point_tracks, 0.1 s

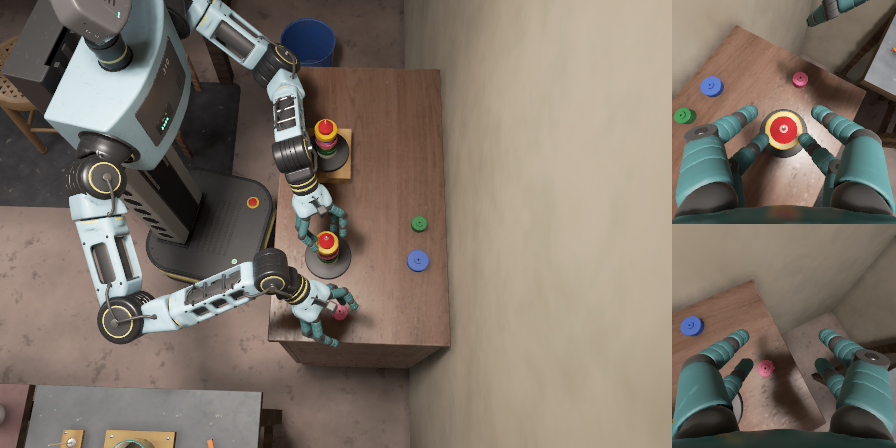R 3 208 1145, 57 54 62, -47 83 -29, 72, tips 19 -44 131, 19 44 131, -19 44 131, -19 -44 131. L -24 26 1222, 30 77 57, -88 46 -15, 55, tips 19 36 131, 19 -35 131, -19 -25 133, -19 25 133. Base. Camera 1332, -1 -33 -94
0: (302.6, 294.6, 1.070)
1: (346.5, 301.2, 1.158)
2: (326.2, 339.3, 1.131)
3: (0.019, -0.044, 0.131)
4: (0.019, 0.044, 0.131)
5: (-0.019, 0.044, 0.131)
6: (-0.019, -0.044, 0.131)
10: (307.3, 192.3, 1.154)
11: (310.1, 241.9, 1.216)
12: (338.9, 226.9, 1.227)
13: (0.019, 0.036, 0.131)
14: (0.019, -0.035, 0.131)
15: (-0.019, -0.025, 0.133)
16: (-0.019, 0.025, 0.133)
base: (0.000, 0.000, 0.000)

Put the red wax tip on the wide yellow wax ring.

0: (302.4, 294.3, 1.070)
1: (346.3, 301.2, 1.158)
2: (326.2, 339.0, 1.131)
4: (0.019, 0.043, 0.131)
6: (-0.019, -0.045, 0.131)
10: (298.8, 174.0, 1.134)
11: (298.8, 227.0, 1.195)
12: (334.8, 208.5, 1.209)
13: (0.019, 0.046, 0.131)
14: (0.019, -0.045, 0.131)
15: (-0.019, -0.044, 0.131)
16: (-0.019, 0.045, 0.131)
